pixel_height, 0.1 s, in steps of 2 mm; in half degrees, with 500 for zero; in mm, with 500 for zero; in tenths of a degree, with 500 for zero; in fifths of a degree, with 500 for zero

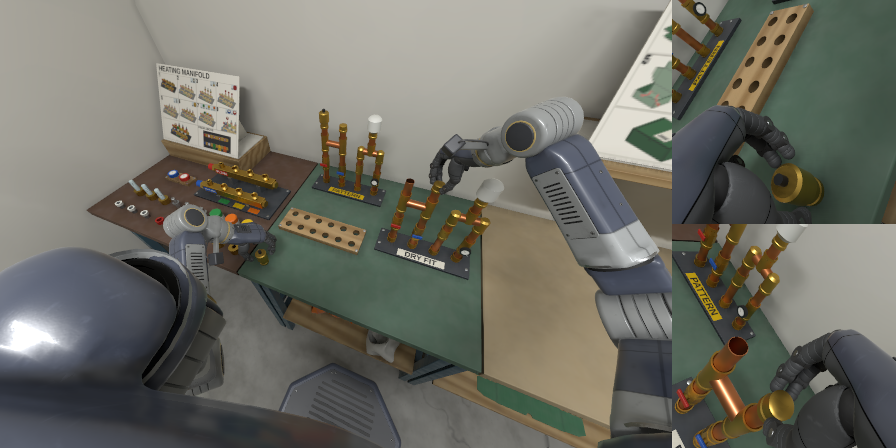R 256 366 423, -2 100 2, -14 -2 99, 22, tips 15 29 124, 23 66 125, 6 66 124, -10 43 56, -22 42 51. L -234 597 367, 0 100 0, -86 0 -52, 45, tips 15 -17 124, 24 -77 125, 6 -77 126, -10 -40 66, -22 -39 60. Base. Head 22 51. Camera 1445, 0 77 63, 100 0 0

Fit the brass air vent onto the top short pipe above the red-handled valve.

R438186537500500500485t501517495i499490497m500493498r500500500l500500500 L260253424500500500499t500500500i500500500r500500499l501500499 B500500500
